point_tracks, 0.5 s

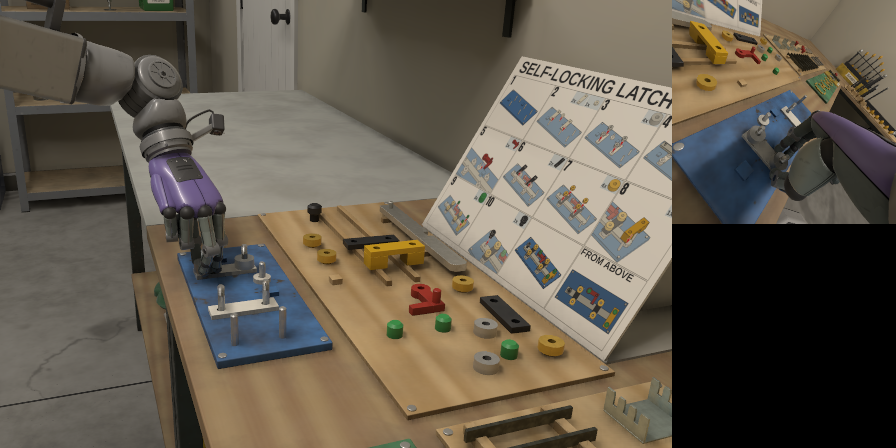R -169 44 864, -3 94 35, 58 30 -76, 21, tips 14 30 122, 24 65 123, 6 66 123, -8 29 64, -18 31 56. Base. Camera 376, 3 -94 -35
0: (198.5, 166.8, 0.822)
1: (196.0, 252.4, 0.880)
2: (209.7, 263.3, 0.848)
3: (0.014, 0.030, 0.122)
4: (0.024, 0.065, 0.123)
5: (0.006, 0.066, 0.123)
6: (-0.008, 0.029, 0.064)
7: (-0.018, 0.031, 0.056)
base: (0.000, 0.000, 0.000)

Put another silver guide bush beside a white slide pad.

0: (212.5, 136.4, 0.801)
1: (207.1, 224.8, 0.863)
2: (225.6, 237.7, 0.824)
3: (0.014, 0.024, 0.122)
4: (0.024, 0.071, 0.123)
5: (0.006, 0.071, 0.123)
6: (-0.008, 0.029, 0.070)
7: (-0.017, 0.031, 0.060)
